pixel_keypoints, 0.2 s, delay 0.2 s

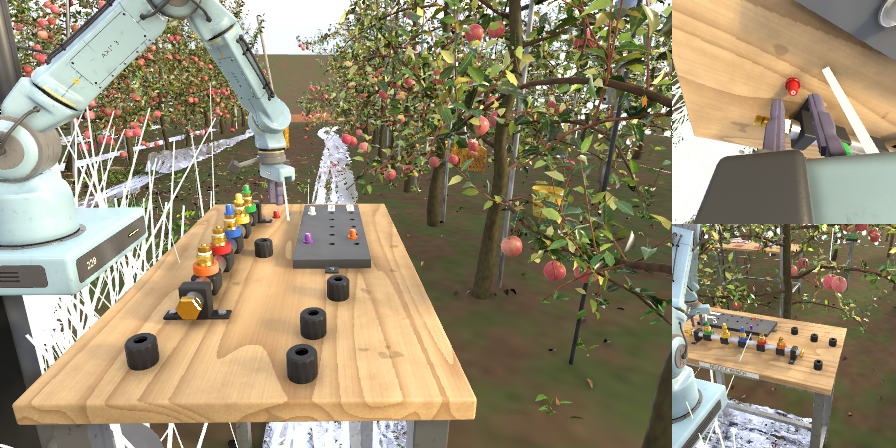R -157 -65 1062, 0 95 31, 58 25 -77, 25. Camera 1155, 0 -95 -30

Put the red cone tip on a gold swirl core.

R436407506
